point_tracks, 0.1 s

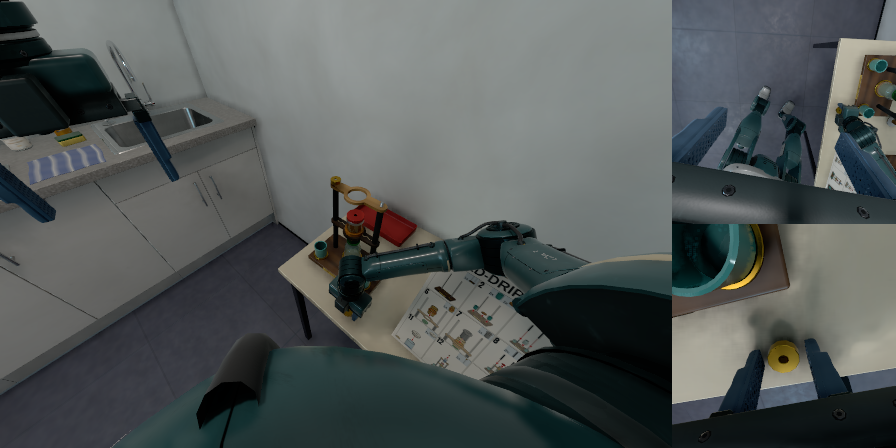R 36 256 663, -1 71 71, 76 46 -46, 42. L -258 -42 257, 0 71 71, 79 -44 43, 110. Base. Head -18 45. Camera 665, 0 -71 -71
0: (349.2, 289.6, 0.578)
1: (339.1, 303.0, 0.677)
2: (355.6, 316.5, 0.649)
10: (-1.5, 57.7, 0.172)
11: (172.6, 167.5, 0.285)
12: (32.3, 209.5, 0.229)
base: (0.000, 0.000, 0.000)
head: (-0.321, 0.784)

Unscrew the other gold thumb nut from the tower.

0: (349.3, 283.3, 0.562)
1: (338.7, 297.6, 0.663)
2: (356.2, 312.0, 0.632)
head: (-0.322, 0.783)
